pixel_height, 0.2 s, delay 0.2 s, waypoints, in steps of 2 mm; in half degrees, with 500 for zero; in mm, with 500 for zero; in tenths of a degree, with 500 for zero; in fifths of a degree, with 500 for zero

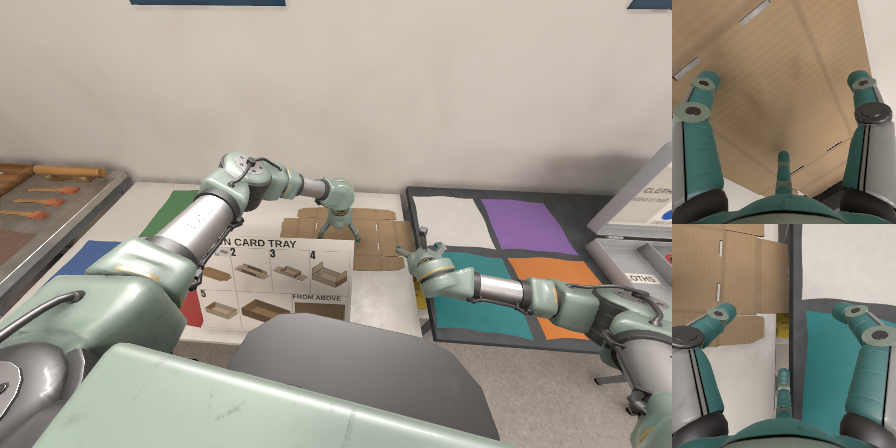R 260 609 370, 19 73 66, 89 15 -43, 116, tips 0 -66 147, 57 33 147, -57 33 146. L 14 666 534, 2 97 25, 8 -25 96, 142, tips 0 82 147, 71 -41 147, -71 -41 146. Base. Head 12 50. Camera 1506, 0 77 64, 100 0 0

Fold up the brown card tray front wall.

R418256448500501500501t500499500i501500500m499500500 L326225420501502500500t500500500i501499500m499500500 B500500500 E500500
